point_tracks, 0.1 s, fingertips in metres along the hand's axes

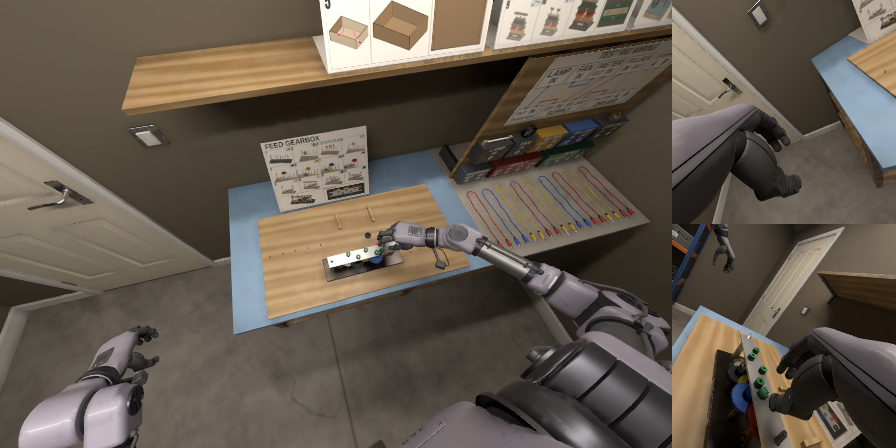R 174 72 776, -46 32 83, -85 -43 -31, 29, tips 15 25 124, 22 69 126, 5 69 125, -11 41 66, -27 38 60. L -477 322 582, 0 47 88, 49 77 -41, 44, tips 15 -18 124, 23 -76 126, 5 -76 125, -13 -76 122, -34 -77 109. Base. Head -29 62. Camera 871, 0 -47 -88
0: (411.0, 234.2, 0.677)
1: (390.8, 246.7, 0.783)
2: (379.7, 241.0, 0.768)
3 thumb: (0.015, 0.025, 0.124)
4 index: (0.022, 0.069, 0.126)
5 middle: (0.005, 0.069, 0.125)
6 ring: (-0.011, 0.041, 0.066)
7 little: (-0.027, 0.038, 0.060)
10: (110.6, 347.8, 0.476)
11: (153.2, 359.4, 0.569)
12: (149.5, 335.0, 0.595)
13 thumb: (0.015, -0.018, 0.124)
14 index: (0.023, -0.076, 0.126)
15 middle: (0.005, -0.076, 0.125)
16 ring: (-0.013, -0.076, 0.122)
17 little: (-0.034, -0.077, 0.109)
base: (0.000, 0.000, 0.000)
head: (-0.512, 1.081)

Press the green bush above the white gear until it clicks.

0: (404.8, 232.3, 0.661)
1: (385.9, 245.3, 0.768)
2: (376.2, 241.2, 0.757)
3 thumb: (0.015, 0.029, 0.124)
4 index: (0.021, 0.063, 0.126)
5 middle: (0.005, 0.065, 0.125)
6 ring: (-0.011, 0.041, 0.065)
7 little: (-0.027, 0.038, 0.059)
10: (110.9, 347.7, 0.476)
11: (153.5, 359.3, 0.569)
12: (149.7, 334.8, 0.595)
13 thumb: (0.014, -0.017, 0.124)
14 index: (0.024, -0.076, 0.126)
16 ring: (-0.014, -0.076, 0.122)
17 little: (-0.035, -0.077, 0.109)
head: (-0.510, 1.079)
